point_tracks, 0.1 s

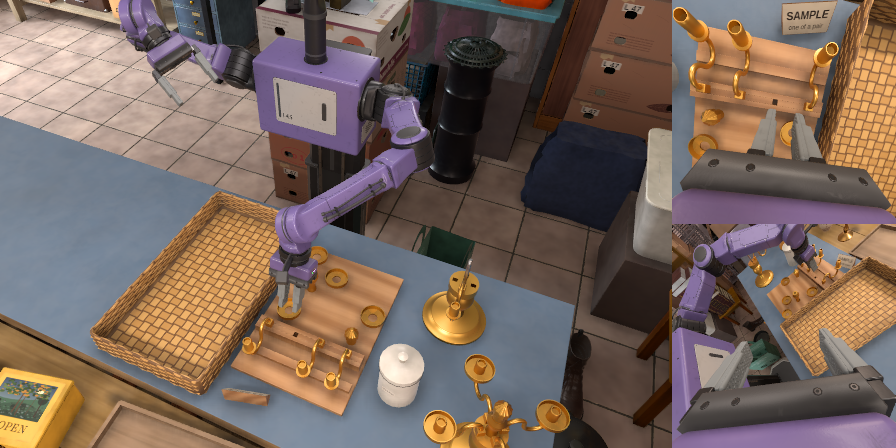R -337 -326 1244, 60 78 16, -73 62 -28, 94. L -104 179 1175, -12 85 51, -91 -30 28, 25. Base. Camera 1101, 1 -70 -72
0: (162.3, 45.8, 1.224)
1: (213.9, 74.6, 1.260)
2: (175.7, 100.6, 1.228)
10: (293.3, 258.3, 1.114)
11: (280.6, 298.2, 1.182)
12: (298.0, 304.8, 1.169)
base: (0.000, 0.000, 0.000)

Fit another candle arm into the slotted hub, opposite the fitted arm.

0: (162.3, 45.8, 1.224)
1: (214.0, 74.5, 1.260)
2: (175.8, 100.6, 1.228)
10: (270.4, 263.5, 1.121)
11: (259.1, 303.0, 1.188)
12: (276.1, 309.6, 1.175)
